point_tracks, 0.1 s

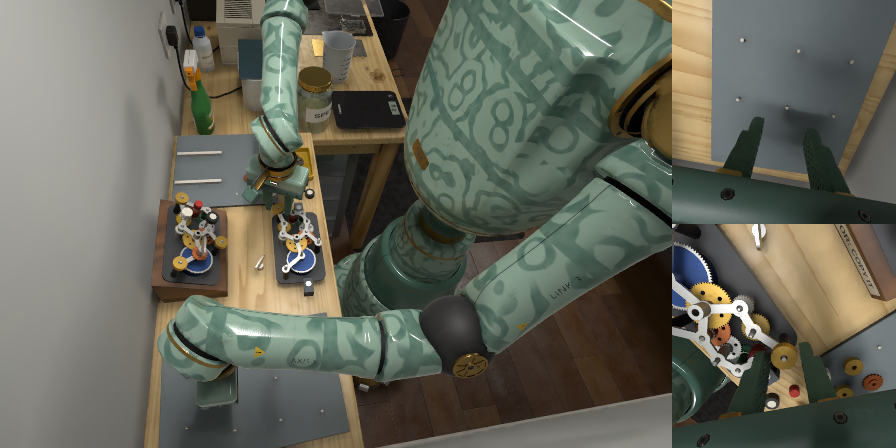R -123 -38 794, -12 54 83, -96 -27 3, 31. L -170 236 581, -12 54 83, 16 84 -52, 40. Base. Camera 731, 12 -54 -84
0: (277.0, 167.8, 0.694)
1: (288.9, 208.4, 0.793)
2: (266.2, 202.1, 0.795)
10: (214.9, 354.8, 0.481)
11: (226.3, 394.1, 0.565)
12: (226.2, 353.7, 0.597)
base: (0.000, 0.000, 0.000)

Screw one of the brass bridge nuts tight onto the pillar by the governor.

0: (277.1, 167.9, 0.694)
1: (283.9, 209.1, 0.790)
2: (271.1, 201.4, 0.797)
10: (214.9, 354.9, 0.481)
11: (226.4, 394.2, 0.565)
12: (226.2, 353.8, 0.597)
